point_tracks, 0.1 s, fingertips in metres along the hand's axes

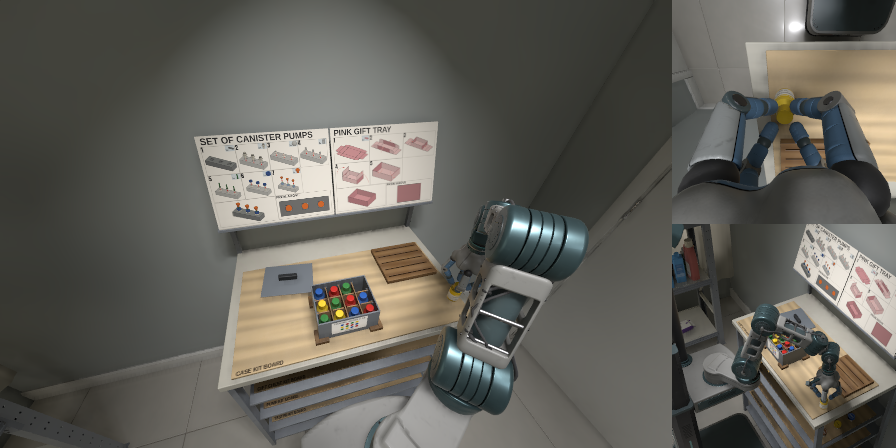R 417 199 755, 0 80 60, -85 -31 42, 30, tips 0 -24 157, 24 0 157, 0 24 157, -24 0 157. Base. Camera 705, 0 -80 -60
0: (471.7, 256.8, 0.683)
1: (466.8, 285.1, 0.745)
2: (450.9, 278.9, 0.766)
3 thumb: (0.000, -0.024, 0.157)
4 index: (0.024, 0.000, 0.157)
5 middle: (0.000, 0.024, 0.157)
6 ring: (-0.024, 0.000, 0.157)
base: (0.000, 0.000, 0.000)

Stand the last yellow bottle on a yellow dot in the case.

0: (471.5, 257.5, 0.684)
1: (466.6, 285.7, 0.746)
2: (450.7, 279.5, 0.767)
4 index: (0.023, 0.000, 0.157)
6 ring: (-0.025, 0.000, 0.157)
